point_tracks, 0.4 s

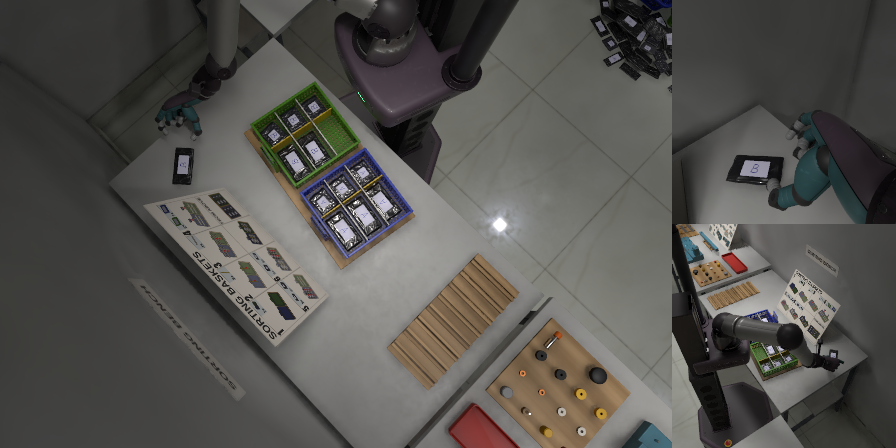R -423 -239 1197, -14 81 58, -98 -20 4, 41, tips 15 8 117, 15 85 118, 6 43 74, -10 41 65, -21 39 58. Base. Camera 1972, 0 -16 -99
0: (175.4, 91.2, 1.128)
1: (189.3, 136.7, 1.196)
2: (167.6, 132.5, 1.198)
3: (0.015, 0.008, 0.117)
4: (0.015, 0.085, 0.118)
5: (0.006, 0.043, 0.074)
6: (-0.010, 0.041, 0.065)
7: (-0.021, 0.039, 0.058)
base: (0.000, 0.000, 0.000)

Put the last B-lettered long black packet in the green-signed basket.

0: (164.8, 109.9, 1.093)
1: (188.6, 141.6, 1.200)
2: (166.8, 137.3, 1.202)
3: (0.014, 0.008, 0.117)
6: (-0.010, 0.040, 0.066)
7: (-0.021, 0.039, 0.060)
